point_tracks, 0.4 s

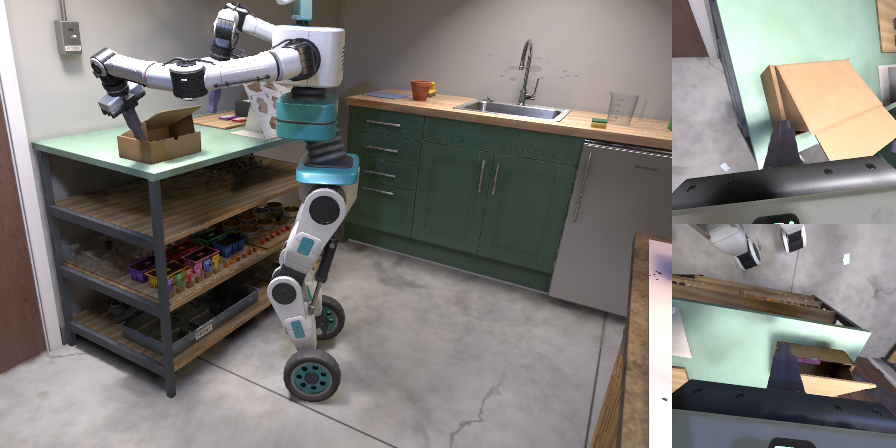R -412 -384 1714, -26 85 46, -48 30 -82, 0. L -612 -276 1603, 7 64 76, 52 -68 52, 0. Base. Camera 1307, 5 -93 -37
0: (216.9, 72.4, 1.659)
1: (213.5, 107.5, 1.722)
2: (209.4, 108.2, 1.706)
10: (123.9, 102.8, 1.511)
11: (140.9, 132.6, 1.608)
12: (136.3, 136.3, 1.597)
base: (0.000, 0.000, 0.000)

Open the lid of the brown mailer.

0: (199.0, 78.8, 1.599)
1: (192.9, 113.2, 1.666)
2: (188.5, 114.0, 1.650)
10: (124.8, 108.2, 1.518)
11: (141.7, 137.6, 1.615)
12: (137.1, 141.3, 1.604)
